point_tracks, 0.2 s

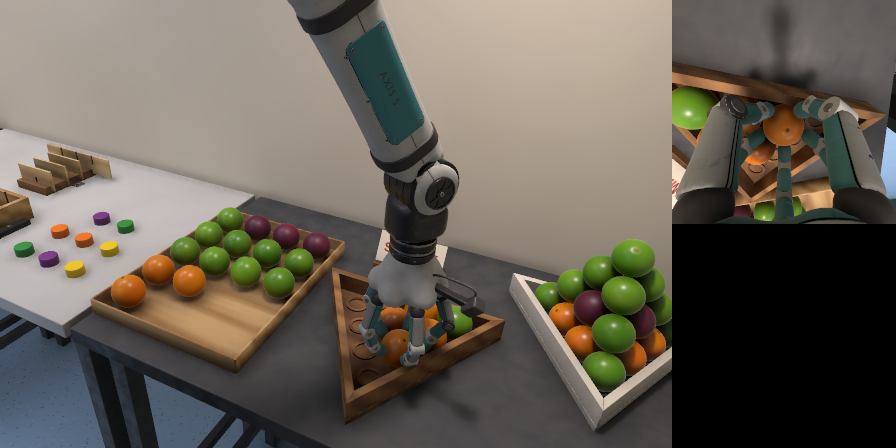R 93 167 723, -3 87 49, -99 -10 11, 48, tips 0 -32 147, 31 -10 147, 18 25 147, -19 26 147, -31 -10 147. Base. Camera 1404, 4 -87 -49
0: (408.2, 270.2, 0.664)
1: (423.2, 341.9, 0.719)
2: (375.9, 335.9, 0.727)
3: (0.000, -0.032, 0.147)
4: (0.031, -0.010, 0.147)
5: (0.018, 0.025, 0.147)
6: (-0.019, 0.026, 0.147)
7: (-0.031, -0.010, 0.147)
base: (0.000, 0.000, 0.000)

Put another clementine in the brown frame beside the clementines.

0: (408.1, 270.2, 0.664)
1: (423.5, 341.8, 0.719)
2: (375.3, 335.8, 0.727)
3: (0.000, -0.034, 0.147)
4: (0.032, -0.011, 0.147)
5: (0.019, 0.025, 0.146)
6: (-0.019, 0.027, 0.147)
7: (-0.033, -0.010, 0.147)
